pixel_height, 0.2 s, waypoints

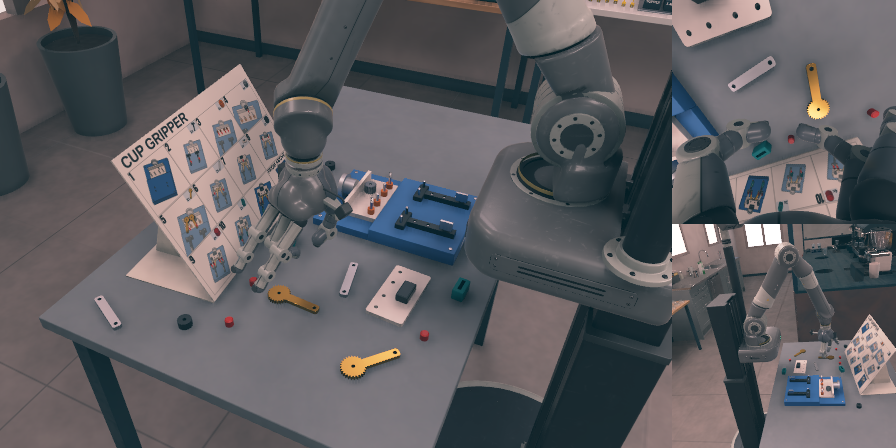R -51 673 792, -1 100 2, -74 0 -67, 31, tips 0 -29 158, 30 125 157, 0 26 160, -30 125 157. Base. Camera 750, 0 61 79, 100 0 0

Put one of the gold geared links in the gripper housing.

R296263067499473499499t500500500i500500501m500499500r500501500 B500500500
